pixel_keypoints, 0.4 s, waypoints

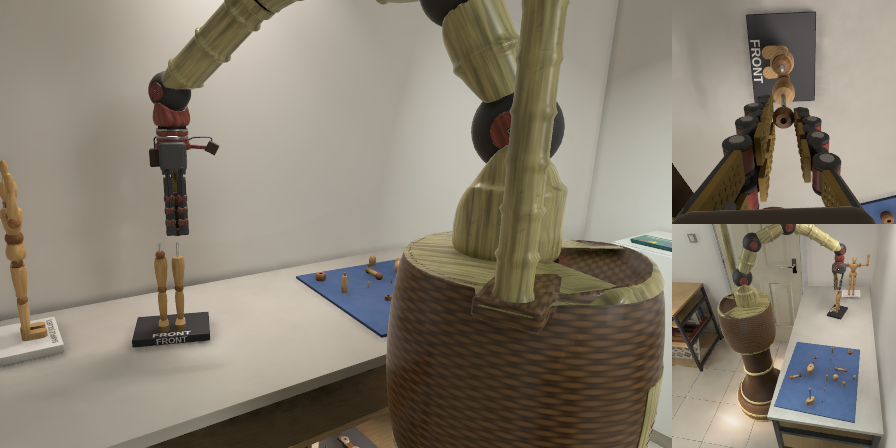R -342 1 1087, -2 97 24, -27 -24 93, 18. Base. Camera 1341, 3 -97 -24

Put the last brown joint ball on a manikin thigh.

R338426503341510510341506495 B500500500
